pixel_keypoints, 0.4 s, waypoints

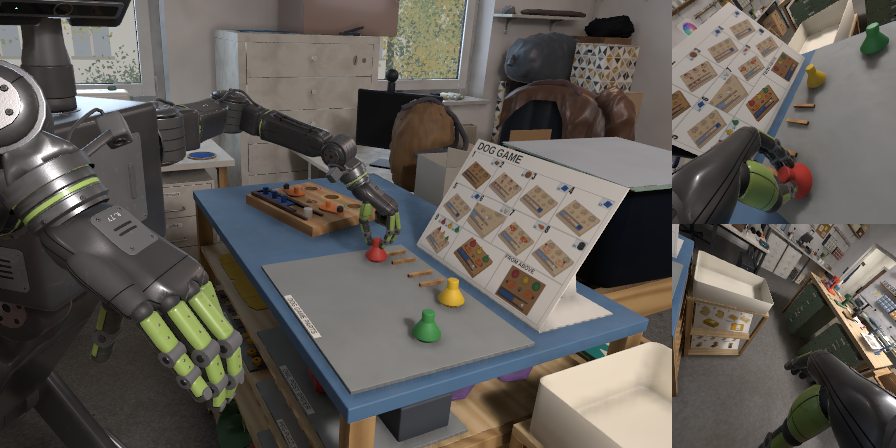R -140 114 436, -4 93 36, 97 13 -22, 96, tips 15 -12 123, 21 106 124, 4 106 125, -13 107 122, -28 104 102. L 94 39 1218, -4 93 36, -96 -14 24, 15, tips 15 -31 124, 24 -60 125, 6 -62 125, -10 -40 59, -21 -40 53. Base. Camera 526, 4 -93 -36

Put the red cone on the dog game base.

R317502500 L543421495534496494544499497t502491498i499504499m500503499r499499498l500498498 B500500500
